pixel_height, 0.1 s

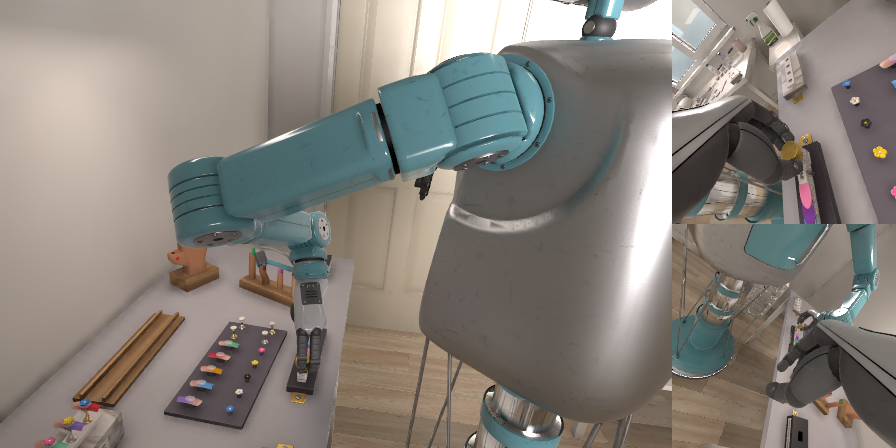R 239 268 993, 0 100 0, -37 0 -93, 10, tips 15 29 124, 15 65 125, 6 43 74. L -21 474 599, 0 100 0, -24 0 97, 24, tips 15 -28 124, 23 -67 126, 6 -66 126. Base. Camera 532, 3 35 94, 100 -7 0

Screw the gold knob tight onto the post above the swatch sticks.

R423192265t499500500i500501500m500500499 L303357058500461500506t501503500i500498500m500497499 B500500500
